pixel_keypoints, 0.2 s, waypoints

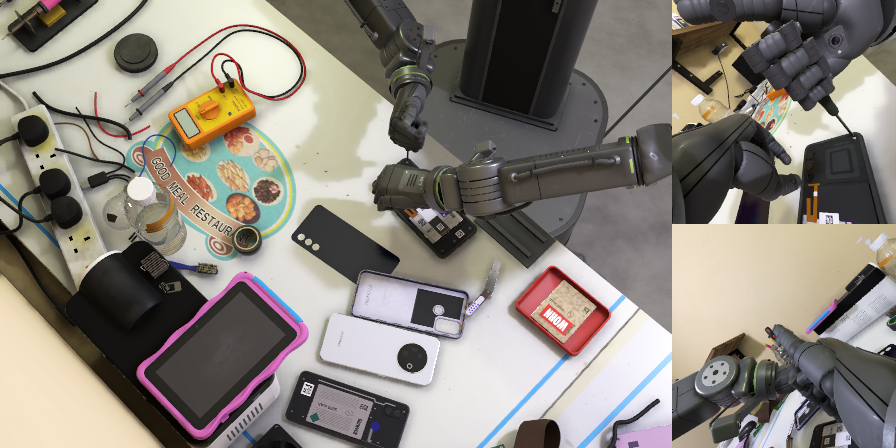R 146 -111 1399, 63 66 -41, -78 52 -36, 0, tips 59 78 67, 19 36 49, 5 34 43, -10 33 39, -23 30 41. L 86 -42 1472, -16 32 93, 93 37 3, 6, tips 12 -26 105, 13 -52 105, 5 -37 62, -8 -34 56, -18 -33 50. Base. Camera 1380, -3 -39 -92

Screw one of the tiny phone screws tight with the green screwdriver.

R557301505597390499585396501t495503500i499501498m500502501r500502500l500501499 L574413500564463500547451500t500500499i500499500m500500501r500500501l500500500 B500500500
